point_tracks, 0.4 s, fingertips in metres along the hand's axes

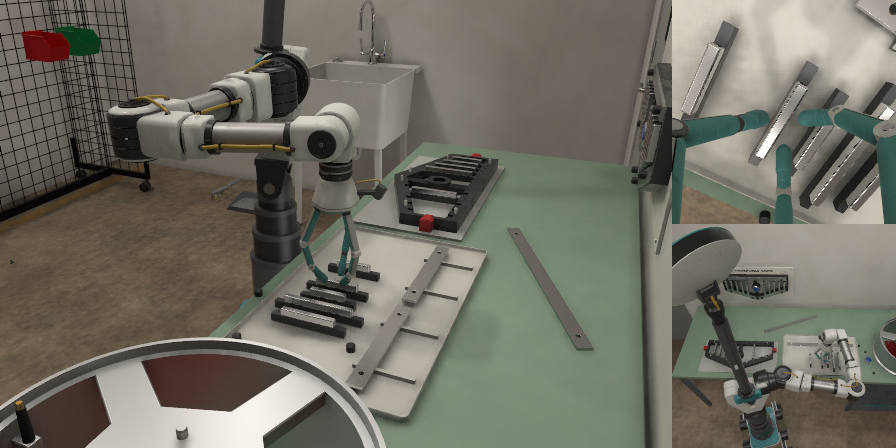R 0 100 1152, 0 91 41, -41 37 -83, 31, tips 0 -22 200, 19 11 199, -19 11 200. Base. Camera 611, 0 -91 -41
0: (334.9, 217.8, 1.103)
1: (340.5, 269.2, 1.174)
2: (329.5, 281.2, 1.131)
3 thumb: (0.000, -0.022, 0.200)
4 index: (0.019, 0.011, 0.199)
5 middle: (-0.019, 0.011, 0.200)
base: (0.000, 0.000, 0.000)

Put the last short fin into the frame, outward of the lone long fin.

0: (335.3, 226.8, 1.110)
1: (339.7, 278.7, 1.176)
2: (331.2, 288.2, 1.143)
3 thumb: (0.000, -0.017, 0.200)
4 index: (0.011, 0.006, 0.199)
5 middle: (-0.016, 0.009, 0.200)
